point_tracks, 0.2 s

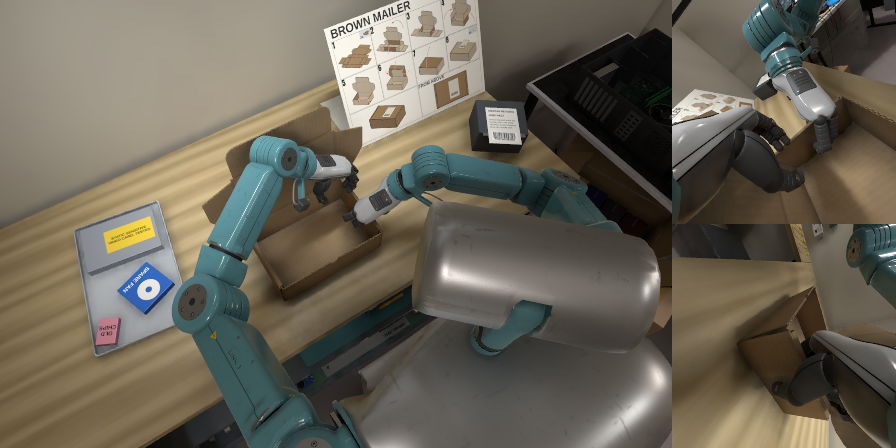R 59 -18 1021, -21 14 97, -85 47 -25, 6, tips 14 38 123, 21 58 125, 4 59 124. L 1 -68 973, 6 47 88, -85 49 -20, 43, tips 15 -17 124, 21 -76 125, 5 -75 125. Base. Camera 913, -1 -49 -87
0: (376.4, 205.8, 0.904)
1: (365.3, 212.3, 1.024)
2: (355.9, 217.5, 1.017)
3: (0.014, 0.038, 0.123)
4: (0.021, 0.058, 0.125)
5: (0.004, 0.059, 0.124)
10: (331.9, 159.2, 0.867)
11: (323.0, 198.8, 0.966)
12: (347.6, 185.1, 0.979)
13: (0.015, -0.017, 0.124)
14: (0.021, -0.076, 0.125)
15: (0.005, -0.075, 0.125)
base: (0.000, 0.000, 0.000)

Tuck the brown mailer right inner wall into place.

0: (376.5, 206.1, 0.907)
1: (364.7, 213.2, 1.026)
2: (357.4, 217.2, 1.021)
3: (0.015, 0.042, 0.121)
4: (0.021, 0.054, 0.124)
5: (0.004, 0.057, 0.123)
10: (332.9, 159.3, 0.869)
11: (323.9, 198.9, 0.969)
12: (348.5, 185.1, 0.982)
14: (0.022, -0.075, 0.125)
15: (0.005, -0.076, 0.125)
